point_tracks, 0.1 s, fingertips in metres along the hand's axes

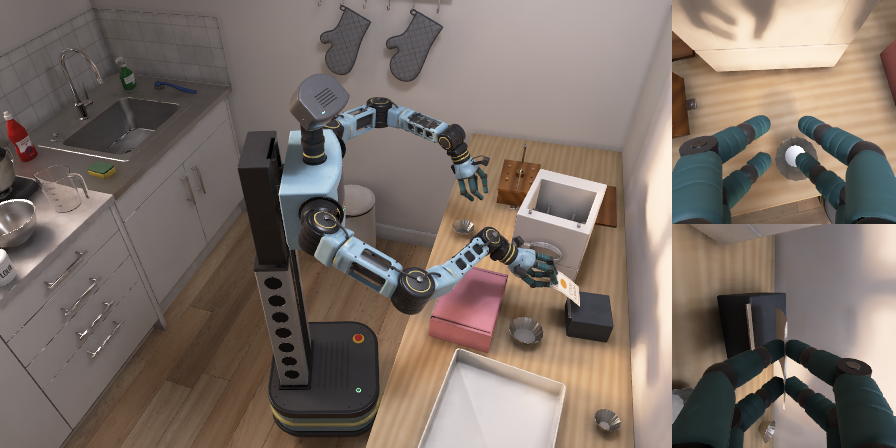R 610 152 1507, 88 47 11, 41 -60 -69, 0, tips 19 -5 131, 19 8 131, -19 7 130, -19 -6 130. L 479 -103 1798, 48 80 35, -55 59 -59, 22, tips 18 19 132, 19 -19 131, -19 -19 131, -19 19 131. Base. Camera 1306, -7 -76 -65
0: (515.1, 257.4, 1.494)
1: (548.3, 278.7, 1.514)
2: (553.2, 275.0, 1.500)
3 thumb: (0.019, -0.005, 0.131)
4 index: (0.019, 0.008, 0.131)
5 middle: (-0.019, 0.007, 0.130)
6 ring: (-0.019, -0.006, 0.130)
10: (463.0, 162.6, 1.756)
11: (474.6, 196.1, 1.786)
12: (479.5, 189.1, 1.811)
13 thumb: (0.018, 0.019, 0.132)
14 index: (0.019, -0.019, 0.131)
15 middle: (-0.019, -0.019, 0.131)
16 ring: (-0.019, 0.019, 0.131)
base: (0.000, 0.000, 0.000)

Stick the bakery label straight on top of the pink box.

0: (492.4, 248.2, 1.527)
1: (526.7, 268.7, 1.541)
2: (531.0, 264.7, 1.527)
3 thumb: (0.019, -0.002, 0.129)
4 index: (0.019, 0.003, 0.128)
5 middle: (-0.019, 0.003, 0.128)
6 ring: (-0.019, -0.002, 0.129)
10: (463.0, 163.2, 1.749)
11: (474.8, 196.8, 1.779)
12: (479.6, 189.8, 1.804)
13 thumb: (0.018, 0.020, 0.132)
16 ring: (-0.019, 0.019, 0.132)
